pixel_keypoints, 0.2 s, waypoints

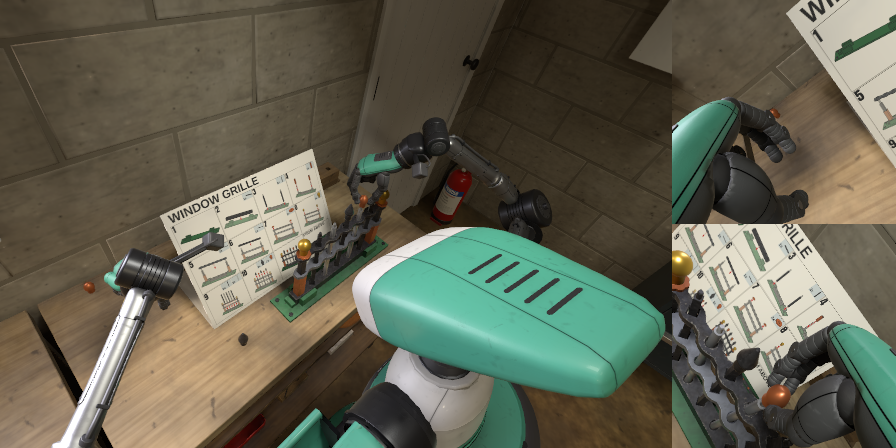R 68 -61 858, -17 71 69, -96 -28 5, 14, tips 15 31 125, 24 60 126, 6 61 126, -10 40 59, -20 38 56. L -330 129 652, -14 68 72, 70 58 -41, 35, tips 15 -22 124, 24 -72 125, 6 -72 125, -10 -40 66, -22 -39 59. Base. Camera 815, 15 -69 -71

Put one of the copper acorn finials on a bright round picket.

R539401504531464504523461503t502513496i498492497m499496498r500500499l501500500 L304543500t500500500i500500500m499499500r500500499l500500500 B500500500
